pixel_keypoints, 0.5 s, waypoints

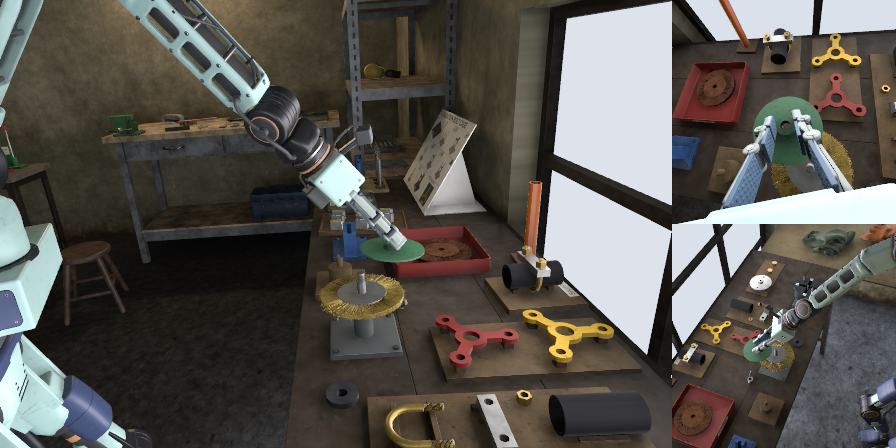R 91 16 781, 65 62 44, 32 30 -90, 27. Base. Camera 471, -7 -94 -34

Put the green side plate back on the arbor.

R473462442516527445523537460 B500500500
